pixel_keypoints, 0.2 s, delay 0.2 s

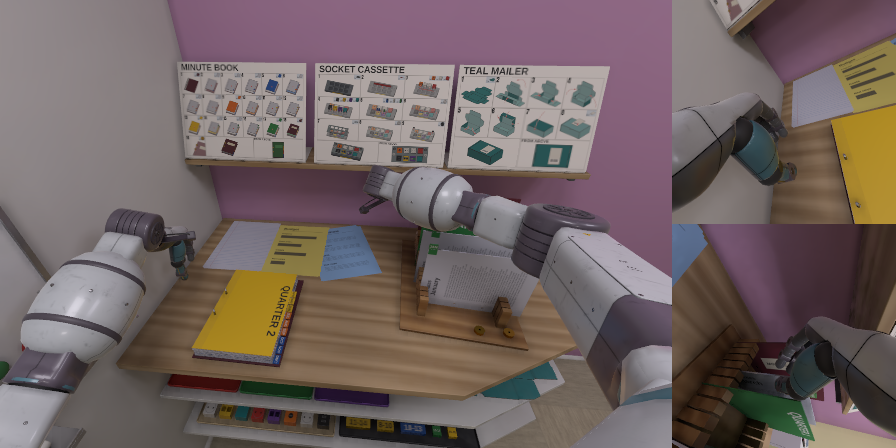R 288 -21 1014, 69 66 28, 20 -55 81, 15, tips 21 40 153, 34 75 155, 9 76 154. L -430 117 860, -1 80 61, 25 59 -77, 52, tips 21 -22 153, 30 -94 154, 6 -94 154. Base. Head -26 34. Camera 735, 0 -83 -56

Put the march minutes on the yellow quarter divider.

R566453498589495493589485502t500500500 L336511500348575496351546504t500500500i500500500m500500500 B500500500
